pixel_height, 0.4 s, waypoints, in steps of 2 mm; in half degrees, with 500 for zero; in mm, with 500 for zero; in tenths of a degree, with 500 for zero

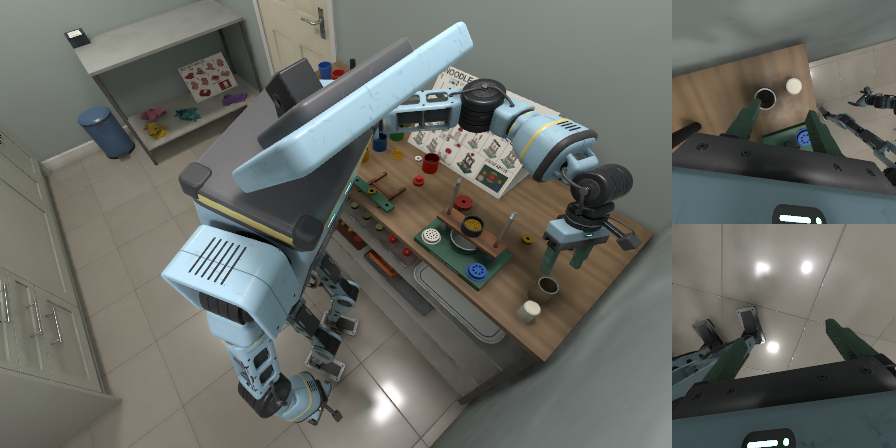R -155 1323 163, 0 100 0, -40 0 -92, 110. L 459 669 353, -1 96 -29, -98 -6 -18, 64. Base. Camera 1716, -6 80 60, 100 8 0

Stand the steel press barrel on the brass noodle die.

R321404197 L551281474473543493500 B500500500
